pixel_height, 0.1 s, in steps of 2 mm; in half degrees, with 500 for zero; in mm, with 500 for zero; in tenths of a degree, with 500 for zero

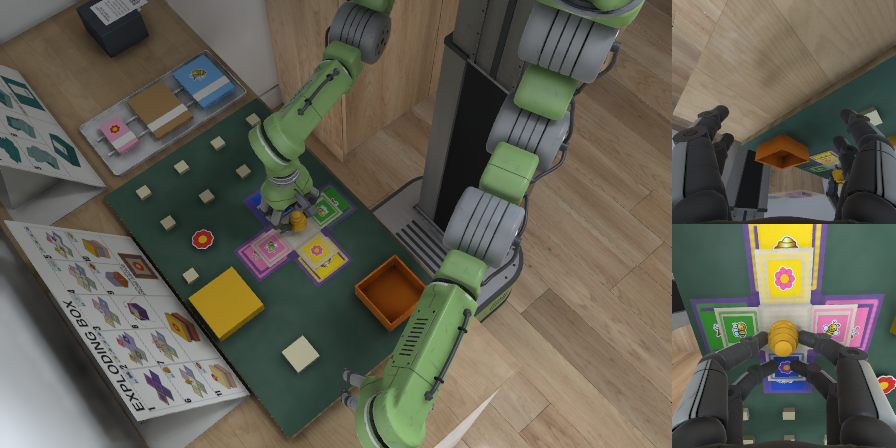R -122 1162 627, 1 100 0, -77 1 -64, 29, tips 18 -23 146, 18 22 146, -18 14 144, -18 -15 144. L 54 1132 274, 4 91 41, -100 0 9, 124, tips 18 70 147, 18 -70 147, -18 -70 147, -18 70 147. Base. Camera 2085, -3 89 46, 100 3 0

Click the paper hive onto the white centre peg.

R289213459500500501485t500506498i500491497m500500500r500500500 L387386476500500500499t500499500i500500500m500500500r500500500 B500500500
